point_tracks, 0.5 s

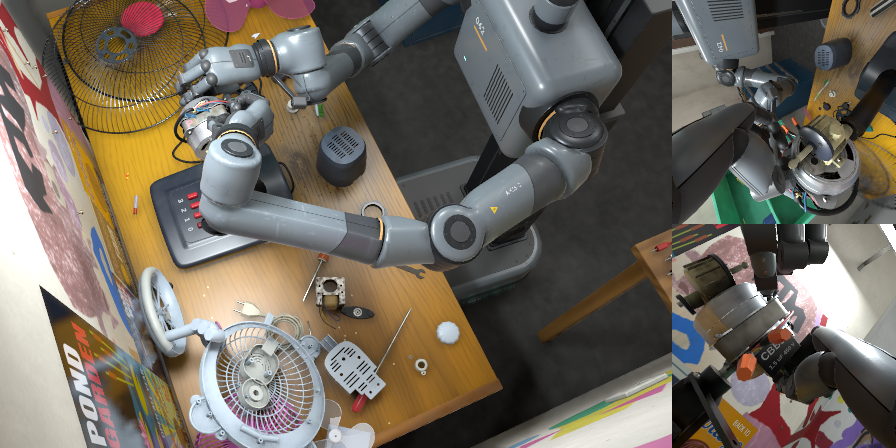R -258 -220 1149, -84 38 40, -43 0 -90, 0, tips 15 43 123, 24 48 124, 6 48 121, -14 43 56. L -178 -179 1085, -62 -41 67, -78 38 -49, 3, tips 18 -32 108, 25 -60 109, 6 -43 74, -13 -40 66. Base. Camera 1384, 4 -38 -93
0: (239.8, 62.9, 1.102)
1: (189.1, 96.7, 1.158)
2: (181.8, 94.7, 1.140)
3: (0.015, 0.043, 0.123)
4: (0.024, 0.048, 0.124)
5: (0.006, 0.048, 0.121)
6: (-0.014, 0.043, 0.056)
10: (266.5, 137.5, 1.005)
11: (219.9, 115.7, 1.080)
12: (232.0, 111.5, 1.091)
13: (0.018, -0.032, 0.108)
14: (0.025, -0.060, 0.109)
15: (0.006, -0.043, 0.074)
16: (-0.013, -0.040, 0.066)
base: (0.000, 0.000, 0.000)

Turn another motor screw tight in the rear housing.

0: (240.6, 62.8, 1.101)
1: (189.9, 96.6, 1.157)
2: (182.6, 94.6, 1.139)
3: (0.020, 0.069, 0.110)
4: (0.022, 0.024, 0.111)
5: (0.006, 0.040, 0.116)
6: (-0.013, 0.043, 0.057)
10: (261.8, 143.5, 1.007)
11: (219.8, 115.1, 1.082)
12: (230.8, 111.1, 1.091)
13: (0.017, -0.035, 0.108)
14: (0.025, -0.054, 0.109)
15: (0.006, -0.043, 0.075)
